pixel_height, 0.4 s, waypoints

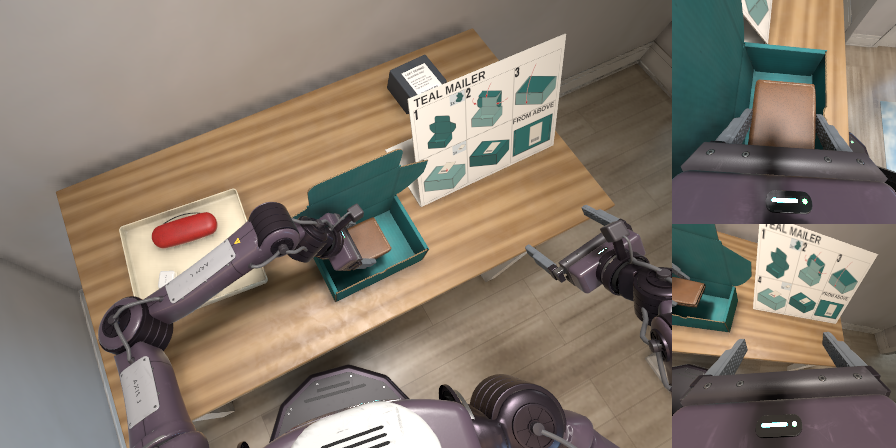R 405 722 279, -21 67 72, 80 -30 52, 110. L 56 910 324, 53 81 25, 43 0 -90, 88. Base. Camera 1025, 0 93 38, 100 0 0

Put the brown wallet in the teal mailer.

R560231302500500500500 L362247058501499500495 B500500500
